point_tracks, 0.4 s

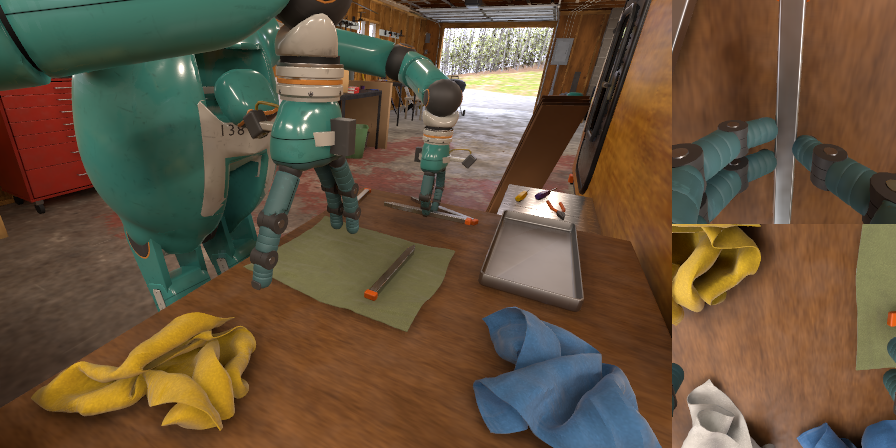R -28 19 388, -3 91 41, 53 -33 78, 126, tips 0 -75 146, 12 74 147, -12 74 147. L 208 -37 814, -2 92 40, -47 34 -81, 9, tips 0 14 145, 12 -12 146, -12 -12 146. Base. Camera 1138, 3 -91 -41
0: (309.0, 127.4, 0.339)
1: (262.3, 270.8, 0.331)
2: (343.7, 218.9, 0.445)
3: (0.000, -0.075, 0.146)
4: (0.012, 0.074, 0.147)
5: (-0.012, 0.074, 0.147)
10: (434.1, 154.0, 0.765)
11: (425.2, 208.7, 0.802)
12: (428.6, 204.8, 0.825)
13: (0.000, 0.014, 0.145)
14: (0.012, -0.012, 0.146)
15: (-0.012, -0.012, 0.146)
base: (0.000, 0.000, 0.000)

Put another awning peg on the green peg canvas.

0: (309.0, 127.5, 0.339)
1: (262.3, 270.9, 0.331)
2: (343.7, 219.0, 0.445)
10: (433.4, 149.6, 0.751)
11: (425.0, 204.9, 0.791)
12: (426.7, 202.0, 0.808)
13: (0.000, 0.001, 0.139)
14: (0.012, -0.001, 0.142)
15: (-0.012, -0.001, 0.141)
